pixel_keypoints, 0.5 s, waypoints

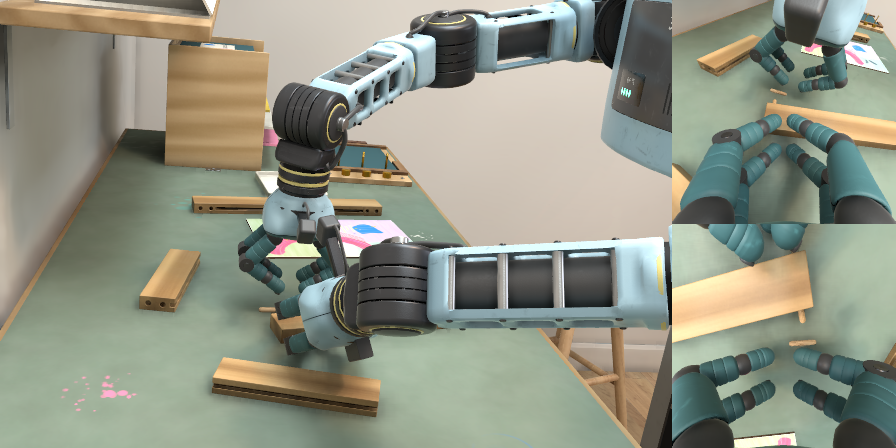R -57 84 940, -13 93 34, -98 -7 -18, 15, tips 19 -16 109, 19 16 109, -19 16 109, -19 -16 109. L -26 107 835, -35 24 91, 90 -18 39, 4, tips 19 10 131, 19 -10 131, -19 -10 132, -19 10 131. Base. Camera 396, 10 -95 -31

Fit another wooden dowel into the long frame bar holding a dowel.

R453450504446598479433581516t500500500i500500500m500500500r500500500 L516624499487642500463651498t500500500i500500501m500500500r500499500 B500500500
